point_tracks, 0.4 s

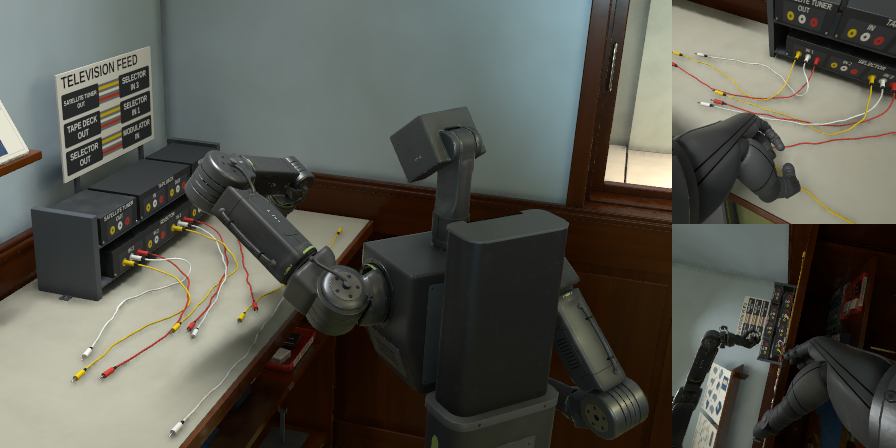R 206 240 1900, -76 -36 -54, -53 -15 84, 81, tips 13 -11 103, 18 89 104, 4 90 105, -10 90 102, -23 87 86. L -155 25 2024, 12 45 89, 81 -56 17, 10, tips 14 -23 90, 14 -56 91, 5 -36 62, -9 -34 55, -18 -32 50. Base. Camera 892, 3 -93 -36
0: (469.9, 351.2, 1.965)
1: (446.6, 341.6, 1.858)
2: (417.3, 329.7, 1.942)
3: (0.013, -0.011, 0.103)
4: (0.018, 0.089, 0.104)
5: (0.004, 0.090, 0.105)
6: (-0.010, 0.090, 0.102)
7: (-0.023, 0.087, 0.086)
10: (256.1, 209.8, 1.917)
11: (272.3, 230.3, 2.026)
12: (261.2, 237.8, 2.021)
13: (0.014, -0.023, 0.090)
14: (0.014, -0.056, 0.091)
15: (0.005, -0.036, 0.062)
16: (-0.009, -0.034, 0.055)
17: (-0.018, -0.032, 0.050)
base: (0.000, 0.000, 0.000)

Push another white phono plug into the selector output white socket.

3: (0.013, -0.010, 0.103)
5: (0.003, 0.090, 0.105)
6: (-0.011, 0.090, 0.102)
7: (-0.024, 0.088, 0.086)
10: (261.7, 221.9, 1.910)
11: (279.4, 249.0, 2.009)
12: (266.4, 253.2, 2.008)
13: (0.014, -0.022, 0.090)
14: (0.014, -0.055, 0.091)
16: (-0.009, -0.034, 0.056)
17: (-0.017, -0.033, 0.050)
